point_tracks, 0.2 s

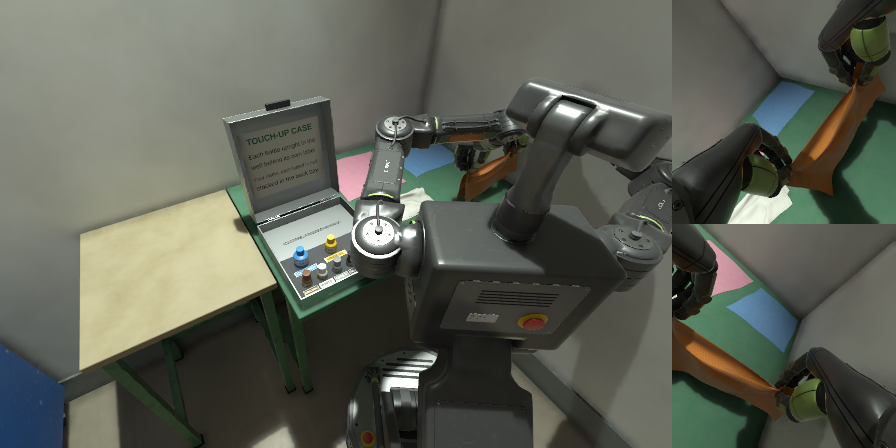R 588 -239 1075, 4 71 70, -50 -59 63, 0, tips 16 41 123, 21 56 125, 4 57 124, -12 52 122, -28 53 109. L 427 -175 1009, 0 73 68, 20 67 -72, 0, tips 16 -44 122, 21 -58 124, 4 -57 124, -12 -54 121, -28 -57 109. Base. Camera 1497, -1 -73 -68
0: (522.9, 118.3, 0.991)
1: (512.4, 153.2, 1.069)
2: (507.3, 150.6, 1.082)
3: (0.016, 0.041, 0.123)
4: (0.021, 0.056, 0.125)
5: (0.004, 0.057, 0.124)
6: (-0.012, 0.052, 0.122)
7: (-0.028, 0.053, 0.109)
10: (482.0, 132.3, 0.927)
11: (471.8, 169.2, 1.002)
12: (468.6, 165.8, 1.016)
13: (0.016, -0.044, 0.122)
14: (0.021, -0.058, 0.124)
15: (0.004, -0.057, 0.124)
16: (-0.012, -0.054, 0.121)
17: (-0.028, -0.057, 0.109)
base: (0.000, 0.000, 0.000)

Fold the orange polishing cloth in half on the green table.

0: (522.9, 118.3, 0.991)
1: (512.4, 153.2, 1.069)
2: (507.3, 150.5, 1.082)
3: (0.016, 0.047, 0.121)
4: (0.021, 0.050, 0.123)
5: (0.004, 0.055, 0.124)
6: (-0.012, 0.053, 0.122)
10: (481.9, 132.3, 0.927)
11: (471.8, 169.2, 1.002)
12: (468.5, 165.7, 1.016)
13: (0.016, -0.047, 0.121)
14: (0.020, -0.056, 0.124)
16: (-0.012, -0.055, 0.121)
17: (-0.028, -0.058, 0.109)
